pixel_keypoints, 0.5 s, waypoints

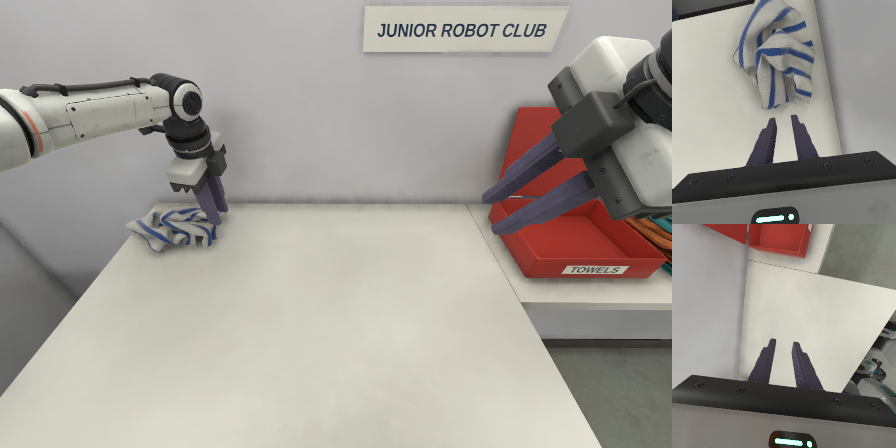R 195 -16 342, -14 39 91, 8 92 -38, 30. L -260 -24 642, -5 65 75, 13 -75 65, 28. Base. Head 0 40. Camera 1248, 0 -76 -64

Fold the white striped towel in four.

R763381500 L347432540378478535380499538 B500500500 E500500
